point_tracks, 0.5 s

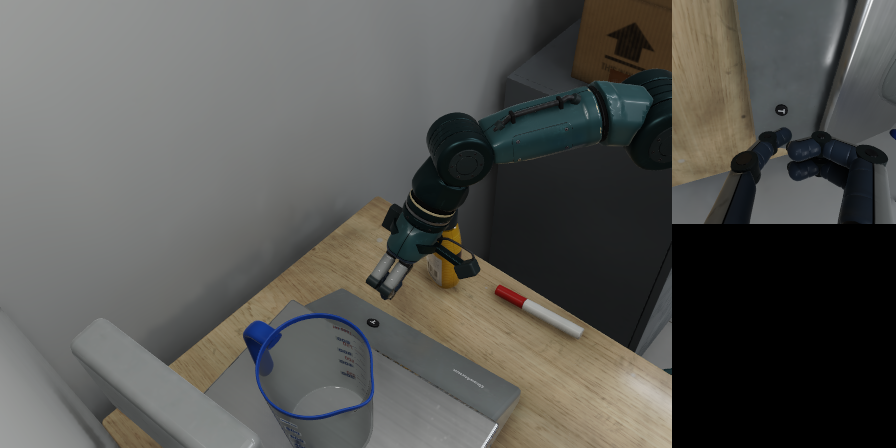R 69 89 860, -31 76 56, -54 35 -77, 0, tips 0 0 123, 10 9 90, -10 9 91. Camera 823, -11 -67 -74
0: (421.4, 220.6, 0.792)
1: (390.0, 286.5, 0.868)
2: (382.8, 292.9, 0.852)
3: (0.000, 0.000, 0.123)
4: (0.010, 0.009, 0.090)
5: (-0.010, 0.009, 0.091)

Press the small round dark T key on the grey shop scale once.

0: (414.7, 238.8, 0.813)
1: (384.5, 301.6, 0.888)
2: (377.5, 308.1, 0.873)
4: (0.010, 0.009, 0.091)
